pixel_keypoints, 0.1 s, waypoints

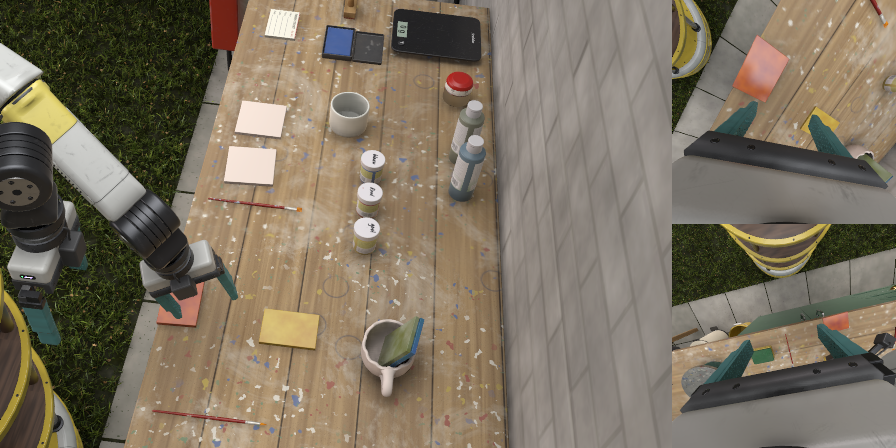R -369 100 1061, -8 62 78, 10 -77 63, 110. L -223 129 1323, 17 50 85, 95 -32 -1, 88. Camera 1211, 7 -62 -78

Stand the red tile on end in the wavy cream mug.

R210528501214669501243550501 L335571505385606508323623507
